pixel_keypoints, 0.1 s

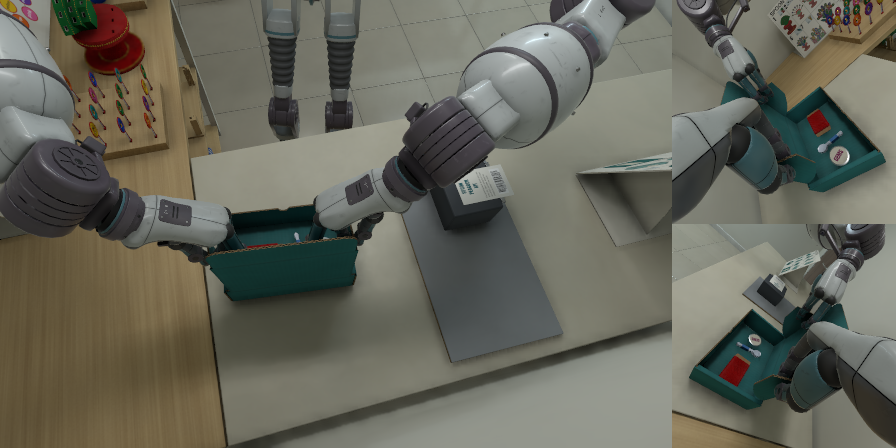R -198 53 647, -1 55 84, 99 -10 8, 0, tips 22 46 152, 29 65 153, 6 70 154. L 15 26 666, 0 55 84, 98 -16 11, 10, tips 21 -37 153, 29 -55 152, 6 -78 153. Base. Camera 1633, 4 -40 -92

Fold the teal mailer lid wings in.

R357484501373548501383546500t500510497i500496499m500498499 L509455501513519500501522501t501489497i500505498m500500500 B500500500
